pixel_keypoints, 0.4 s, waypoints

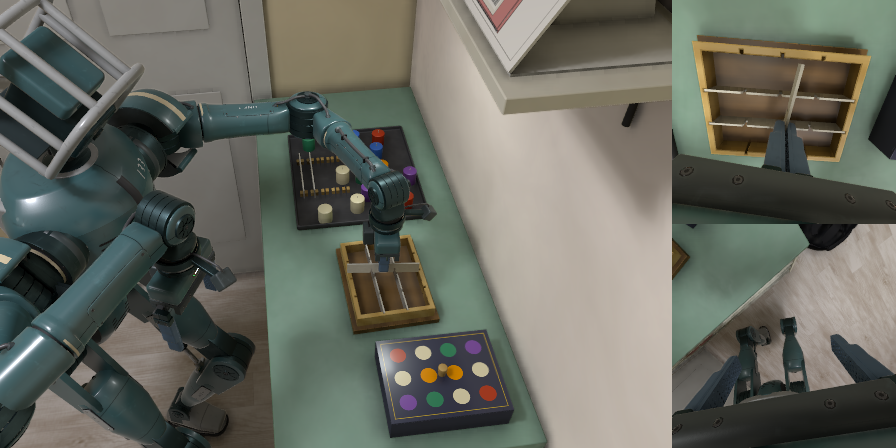R -222 138 950, 1 70 71, -30 68 -66, 110. L 99 84 1263, 1 70 72, 1 72 -70, 1. Base. Camera 1865, -1 -70 -71

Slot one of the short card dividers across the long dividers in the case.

R343555500376584500338680500 L557527484555589487553582484 B500500500
